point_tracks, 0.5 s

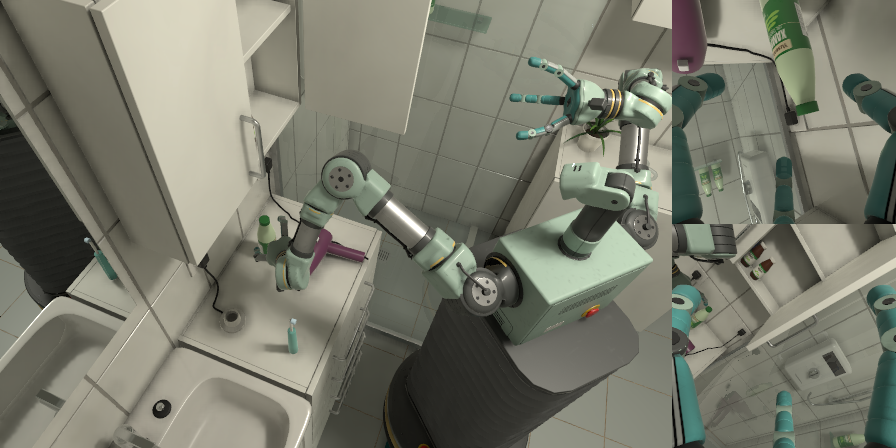R 392 -261 995, -99 -9 12, 12 -97 22, 142, tips 0 -82 147, 71 41 147, -71 41 147. L -164 49 1348, -26 -28 92, -90 41 -13, 110, tips 0 62 147, 54 -31 147, -55 -31 146. Camera 2144, 3 -60 -80
0: (583.6, 101.6, 0.980)
1: (521.9, 133.9, 0.977)
2: (524.3, 63.2, 1.013)
3: (0.000, -0.082, 0.147)
4: (0.071, 0.041, 0.147)
5: (-0.071, 0.041, 0.147)
10: (283.9, 254.9, 1.237)
11: (255.9, 249.8, 1.340)
12: (298.0, 230.8, 1.356)
13: (0.000, 0.062, 0.147)
14: (0.054, -0.031, 0.147)
15: (-0.055, -0.031, 0.146)

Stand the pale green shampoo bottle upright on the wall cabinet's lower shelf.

0: (583.4, 101.7, 0.980)
1: (521.7, 134.0, 0.977)
2: (524.2, 63.3, 1.013)
10: (275.7, 262.6, 1.256)
11: (250.0, 250.4, 1.358)
12: (295.1, 243.4, 1.378)
13: (0.000, 0.063, 0.146)
14: (0.055, -0.031, 0.146)
